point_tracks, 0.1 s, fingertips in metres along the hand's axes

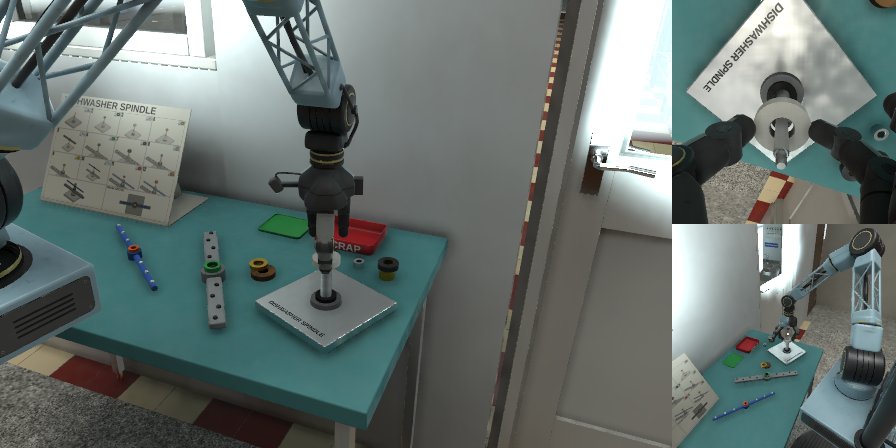R -18 51 1091, -1 89 45, 3 -45 89, 47, tips 0 -38 176, 30 94 176, 0 32 178, -30 94 176. Camera 669, 1 -89 -45
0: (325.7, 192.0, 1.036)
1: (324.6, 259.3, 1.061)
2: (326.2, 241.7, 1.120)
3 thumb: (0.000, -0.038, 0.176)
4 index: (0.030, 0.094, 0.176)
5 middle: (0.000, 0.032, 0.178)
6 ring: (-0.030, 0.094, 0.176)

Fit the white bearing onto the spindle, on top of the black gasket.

0: (325.5, 198.3, 1.041)
1: (324.8, 263.0, 1.073)
2: (326.1, 249.0, 1.119)
3 thumb: (0.000, -0.028, 0.174)
5 middle: (0.000, 0.017, 0.174)
